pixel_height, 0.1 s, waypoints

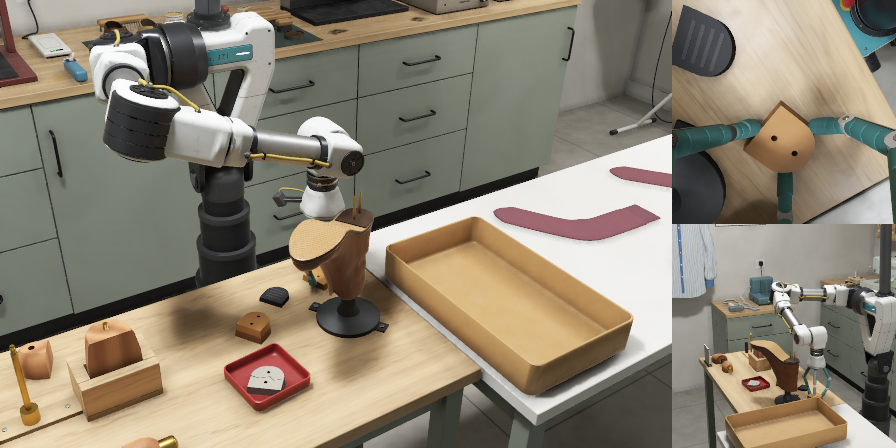R -16 849 1228, 0 100 0, 53 0 85, 51, tips 0 -30 199, 27 16 199, -28 17 199. Camera 862, 1 51 86, 100 -1 0

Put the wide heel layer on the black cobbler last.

R321236103500500500486t500516496i479488494m521486494
